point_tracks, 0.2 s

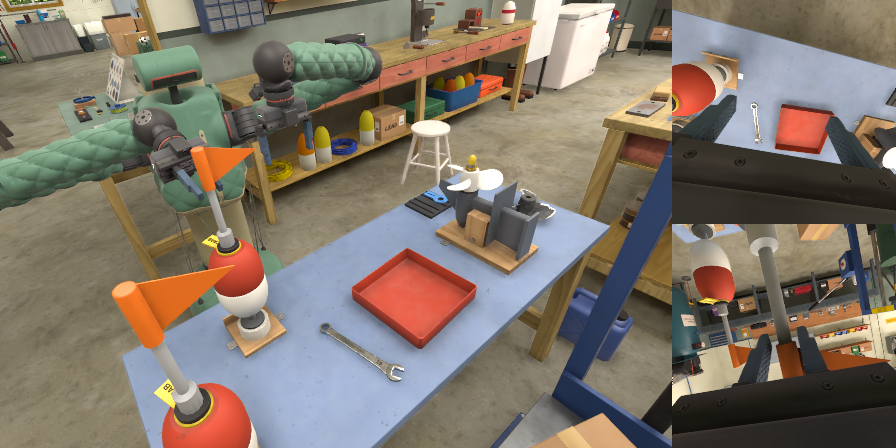R -255 -70 724, 67 67 -33, 72 -46 53, 33. L -117 -180 904, 9 82 57, 79 -41 46, 110. Base. Camera 776, -9 -81 -57
0: (175.6, 151.5, 0.764)
1: (195.0, 193.2, 0.711)
2: (218.8, 182.4, 0.738)
10: (279.6, 102.3, 0.835)
11: (309.5, 142.8, 0.934)
12: (265.1, 159.3, 0.874)
base: (0.000, 0.000, 0.000)

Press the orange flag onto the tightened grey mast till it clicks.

0: (175.6, 151.1, 0.764)
1: (192.3, 194.0, 0.708)
2: (221.2, 181.1, 0.741)
10: (279.8, 102.5, 0.835)
11: (309.6, 143.0, 0.934)
12: (265.2, 159.5, 0.874)
